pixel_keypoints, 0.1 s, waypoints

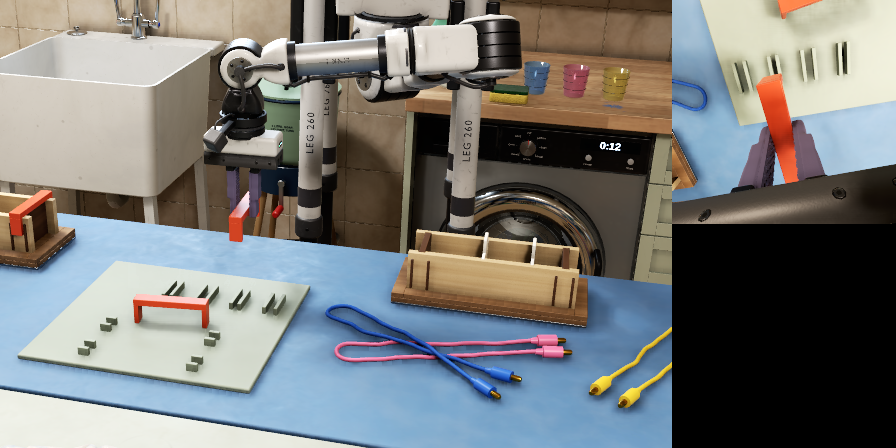R -141 -25 1505, -2 92 39, -98 -9 16, 19. Base. Camera 721, 2 -92 -39

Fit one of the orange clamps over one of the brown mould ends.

R476358506482469507469467505 B500500500
